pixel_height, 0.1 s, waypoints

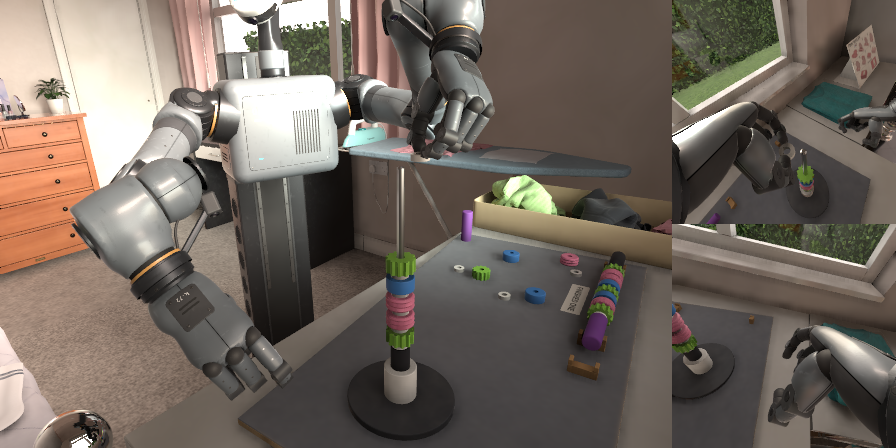R -101 317 404, 28 91 32, 60 9 -80, 30, tips 17 14 108, 27 78 109, 6 44 74, -13 40 67. L 103 110 528, -42 91 -6, -32 -8 94, 9, tips 16 -28 108, 25 -61 109, 6 -45 63, -13 -42 57. Base. Camera 489, -2 34 94, 100 5 0

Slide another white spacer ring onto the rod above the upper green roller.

R259367173500500500501t500499500i499500499m500501500r500500500 L417156380500501500491t502493497i500507496m500500500r500501501 B500500500
